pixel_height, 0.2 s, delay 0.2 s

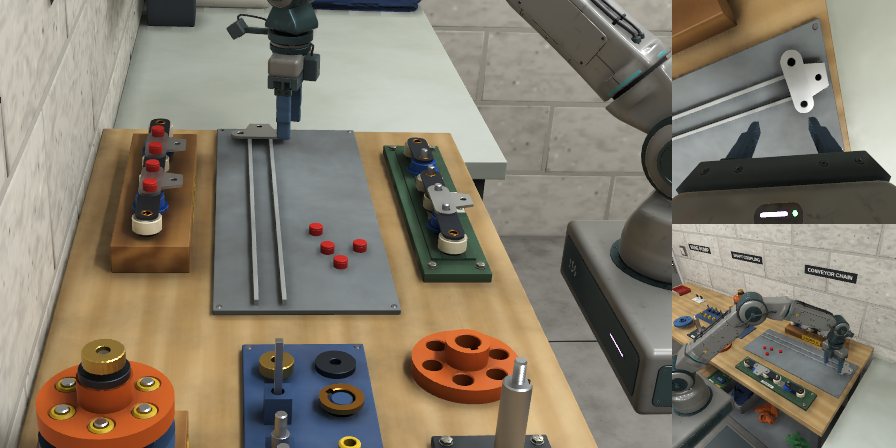R -44 651 1668, 1 100 0, 17 0 99, 69. Base. Camera 698, 2 44 90, 100 -5 0

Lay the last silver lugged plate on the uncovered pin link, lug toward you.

R261115038500472501500
